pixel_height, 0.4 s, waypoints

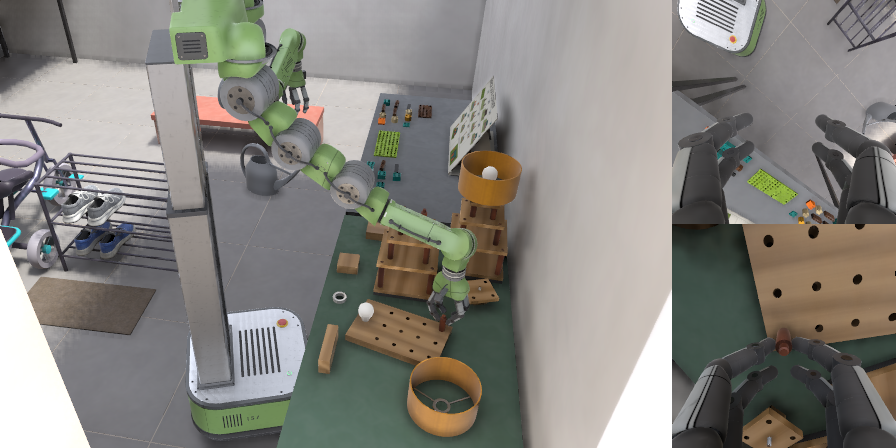R 319 1163 1162, 0 100 0, -84 0 55, 16, tips 18 -16 147, 18 16 147, -18 15 147, -18 -15 146. L -148 963 2071, 0 100 0, -53 0 85, 69, tips 18 43 147, 18 -43 147, -18 -43 146, -18 43 147. Base. Camera 1228, 1 59 81, 100 -1 0

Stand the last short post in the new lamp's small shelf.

R446306093500501500496t500501500i500497499m500500500r500500500 L294106265500500500501i500500499m500500500r500499499 B500500500
